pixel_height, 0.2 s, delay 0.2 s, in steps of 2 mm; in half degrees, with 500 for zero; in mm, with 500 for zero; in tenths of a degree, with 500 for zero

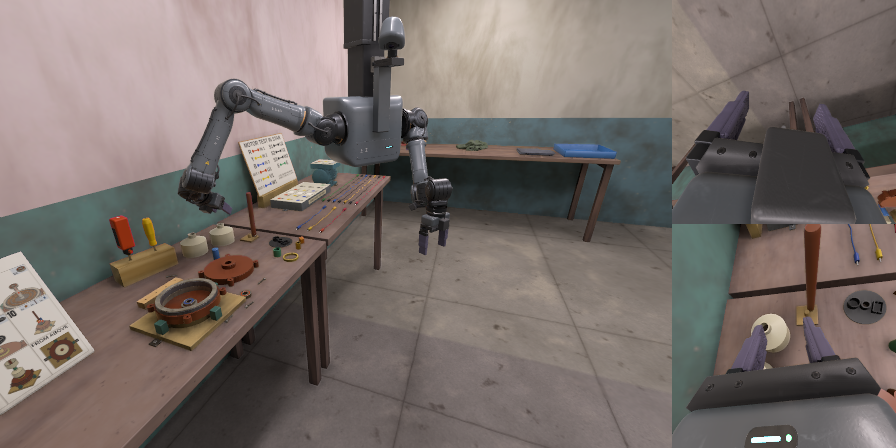R -464 401 1161, 14 64 76, 97 7 -24, 52. L 330 502 990, 0 100 0, -81 0 -59, 94. Base. Camera 1374, -1 38 93, 100 3 0

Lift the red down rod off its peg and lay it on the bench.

R240209475529495487500 L432245436 B500500500
